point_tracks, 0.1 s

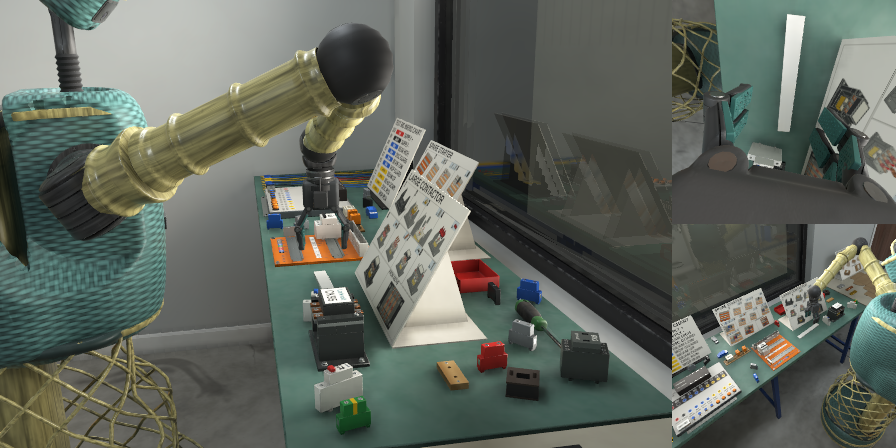R -30 42 1472, 3 96 28, 100 -3 -2, 84. Base. Camera 565, -3 -96 -27
0: (320.0, 190.6, 1.439)
1: (299.6, 241.7, 1.473)
2: (344.6, 240.3, 1.471)
base: (0.000, 0.000, 0.000)

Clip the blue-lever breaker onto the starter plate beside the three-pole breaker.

0: (318.9, 196.6, 1.387)
1: (297.6, 249.3, 1.421)
2: (344.2, 248.5, 1.417)
